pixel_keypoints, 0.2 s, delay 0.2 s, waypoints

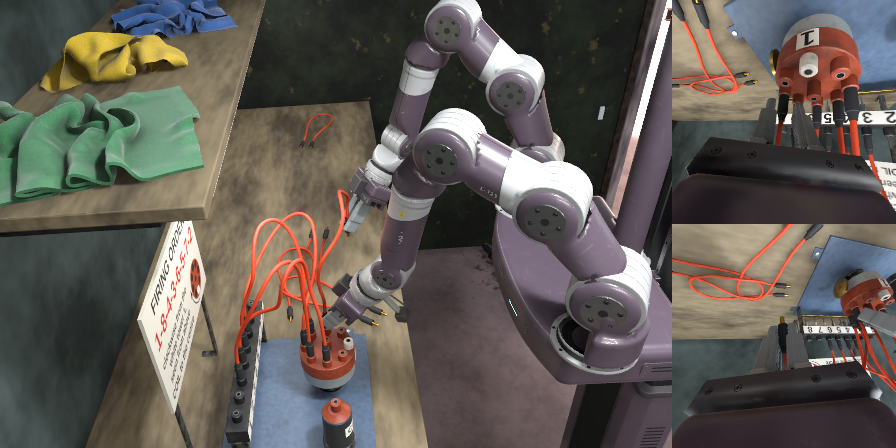R 29 0 1325, -48 81 33, 37 53 -76, 14. L -7 189 1188, -48 50 72, -47 54 -70, 24. Base. Camera 1831, -6 -81 -58

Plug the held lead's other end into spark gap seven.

R535434500507496496511503503 L538592479500640481511619481 B500500500
